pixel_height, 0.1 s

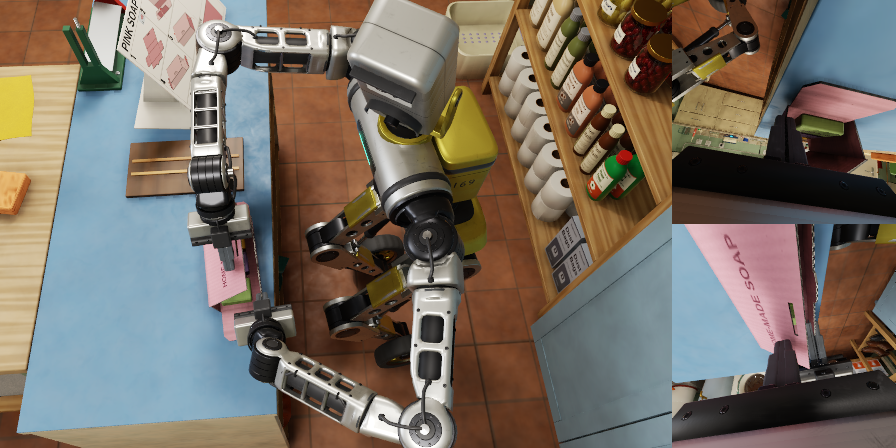R -178 1010 432, 8 91 -41, 98 0 19, 0. L -116 1092 387, -15 64 75, -98 -1 -19, 1. Base. Camera 1121, 3 89 46, 100 -3 0

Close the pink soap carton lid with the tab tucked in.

R240264096500500499500 L262299026500500499499 B500500500
